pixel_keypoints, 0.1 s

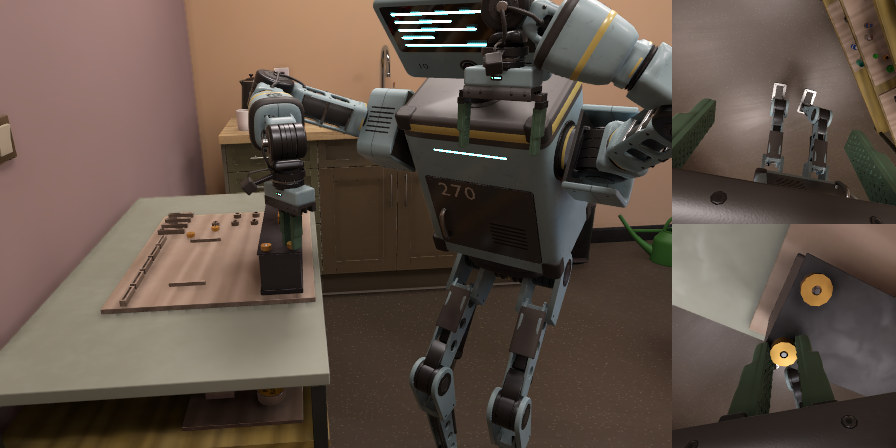R -91 35 1134, 3 94 34, -66 -24 71, 21. L 265 -131 898, 3 94 34, -78 -20 60, 110. Base. Camera 546, -3 -94 -34

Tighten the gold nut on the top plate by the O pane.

R452441500456527504455521495 L665266500 B500500500
